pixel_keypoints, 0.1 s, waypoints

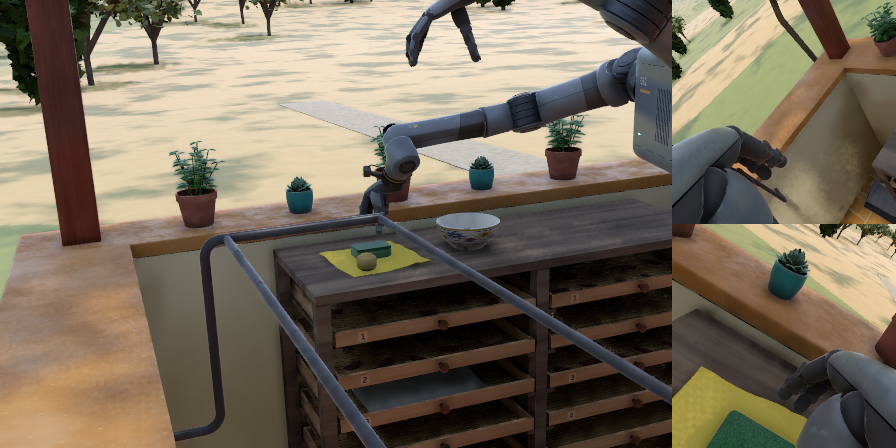R 95 1 1978, -11 97 20, -30 -23 93, 79, tips 16 -1 123, 28 95 125, 6 95 125, -13 40 67. L 206 -318 1442, 5 96 26, 100 -4 -5, 96, tips 17 13 122, 29 -106 123, 6 -107 125, -18 -107 121. Camera 602, -5 -97 -26

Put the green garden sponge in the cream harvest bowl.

R539443502t500500500i500500500m500500500r500500500 L605153500
